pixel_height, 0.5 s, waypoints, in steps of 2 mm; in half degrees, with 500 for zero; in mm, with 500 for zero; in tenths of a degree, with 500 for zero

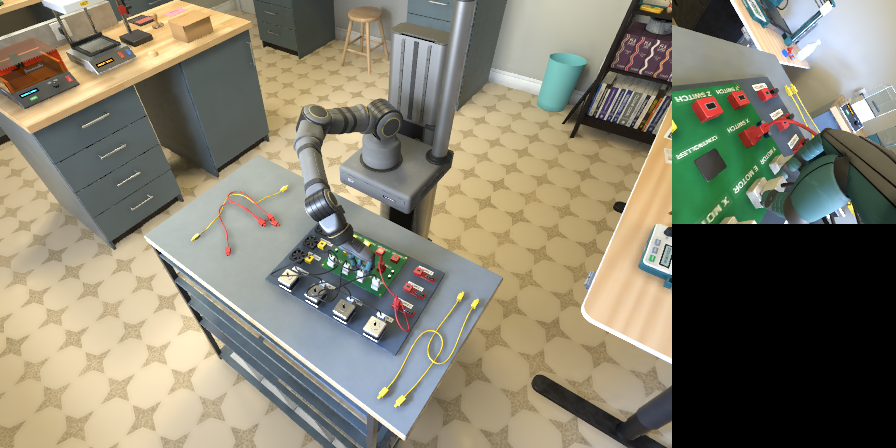R 23 854 621, -5 99 -14, 89 -2 -45, 5, tips 14 27 103, 13 51 105, 5 38 53. Base. Camera 1758, -4 73 68, 100 5 0

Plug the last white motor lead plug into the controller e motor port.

R360273447500508500495t502529486i506472485m500500500 B500500500
